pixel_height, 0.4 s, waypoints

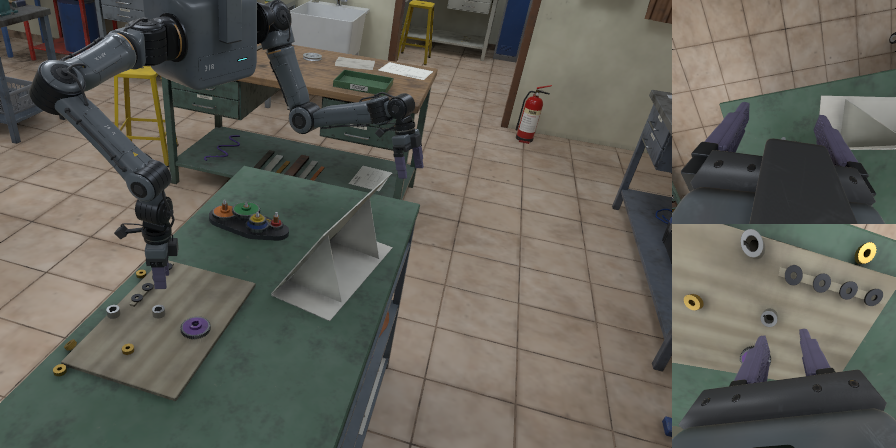R -373 918 1125, 0 100 0, -13 0 99, 43. L 311 805 1622, 27 94 -21, -61 0 -79, 94. Base. Camera 1031, 4 54 84, 100 -8 0

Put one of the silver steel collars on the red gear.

R156294077500505501500 L410168226 B500500500
